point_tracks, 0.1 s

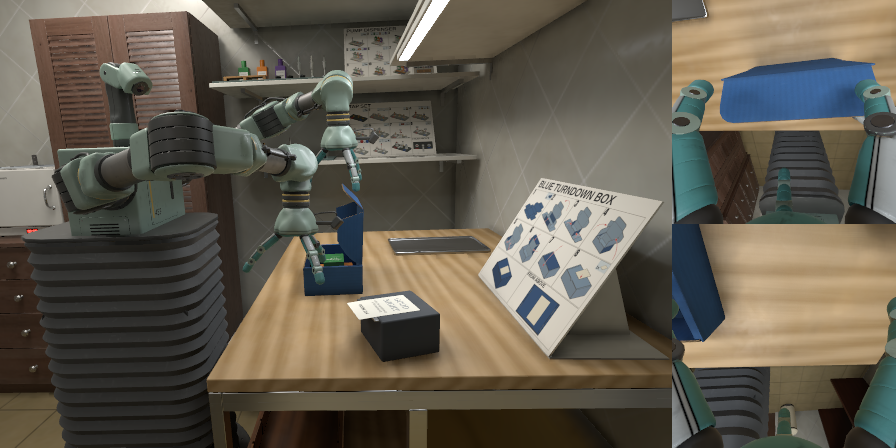R -87 112 868, 0 99 12, -49 10 -87, 142, tips 0 -109 127, 94 54 130, -94 55 129. L 13 -110 1049, 4 96 27, 42 23 -88, 142, tips 0 89 143, 77 -44 143, -77 -44 143. Base. Camera 1218, -4 -98 -20
0: (295.1, 219.5, 0.853)
1: (315.1, 266.1, 0.938)
2: (272.8, 282.0, 0.797)
3: (0.000, -0.109, 0.127)
4: (0.094, 0.054, 0.130)
5: (-0.094, 0.055, 0.129)
10: (337.9, 136.2, 1.017)
11: (353.6, 186.4, 0.978)
12: (327.6, 178.2, 1.121)
13: (0.000, 0.089, 0.143)
14: (0.077, -0.044, 0.143)
15: (-0.077, -0.044, 0.143)
base: (0.000, 0.000, 0.000)

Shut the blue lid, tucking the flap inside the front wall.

0: (295.0, 220.6, 0.854)
1: (314.9, 267.1, 0.938)
2: (272.6, 283.1, 0.798)
4: (0.095, 0.055, 0.128)
5: (-0.095, 0.056, 0.128)
10: (337.6, 136.6, 1.018)
11: (353.2, 186.7, 0.978)
12: (327.4, 178.5, 1.121)
13: (0.000, 0.089, 0.142)
